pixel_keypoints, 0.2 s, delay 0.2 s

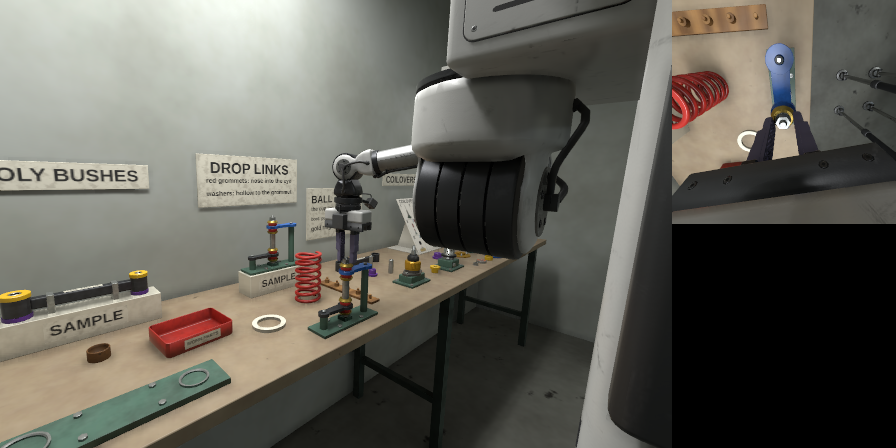R 28 83 796, -2 99 15, 81 10 -58, 26. Base. Camera 1119, 2 -99 -15

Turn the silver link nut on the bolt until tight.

R511477499502548476519547524 B500500500
